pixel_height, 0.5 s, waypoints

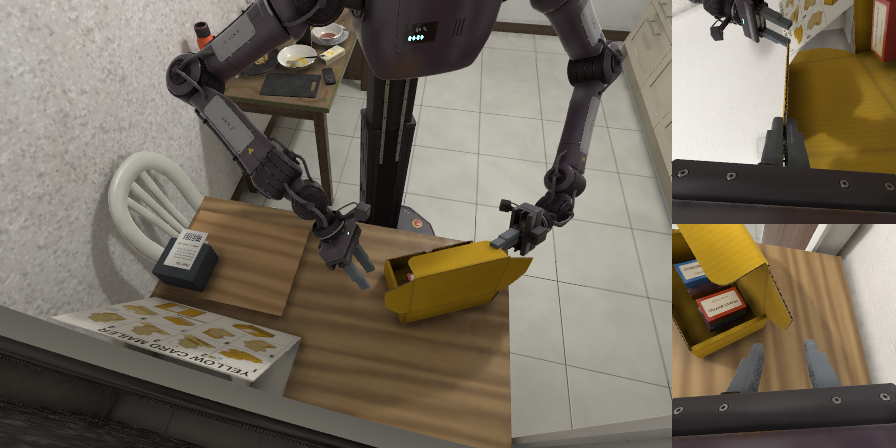R 32 699 329, 52 74 -43, -25 -34 -90, 43. L 324 706 397, -83 -15 -54, 9 91 -40, 2. Base. Camera 906, -4 83 55, 100 5 0

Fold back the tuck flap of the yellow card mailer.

R368293195523455478500 L495254184439500485499 B500500500
